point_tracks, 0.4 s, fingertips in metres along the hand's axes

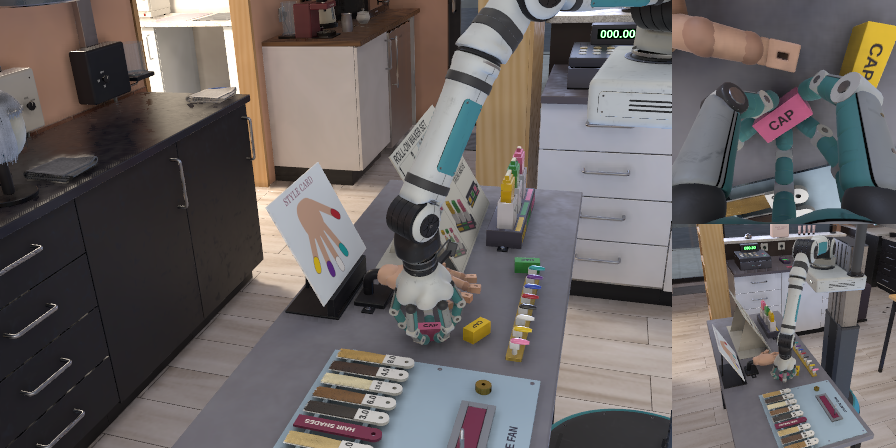R 173 193 1296, 19 81 56, -3 57 -82, 26, tips 0 -22 147, 33 -11 147, 12 16 147, -12 17 147, -33 -11 147. Base. Camera 725, -6 -91 -40
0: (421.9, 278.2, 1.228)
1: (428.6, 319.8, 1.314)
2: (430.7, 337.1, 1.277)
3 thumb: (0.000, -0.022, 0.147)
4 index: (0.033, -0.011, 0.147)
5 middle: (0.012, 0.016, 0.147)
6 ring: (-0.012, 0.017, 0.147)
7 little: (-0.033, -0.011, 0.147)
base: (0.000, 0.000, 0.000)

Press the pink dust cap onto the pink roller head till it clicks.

0: (423.4, 257.1, 1.218)
1: (429.7, 306.6, 1.291)
2: (430.0, 314.8, 1.272)
3 thumb: (0.000, 0.002, 0.132)
4 index: (-0.001, 0.000, 0.128)
5 middle: (-0.008, -0.011, 0.124)
6 ring: (0.005, -0.008, 0.126)
7 little: (-0.001, 0.000, 0.129)
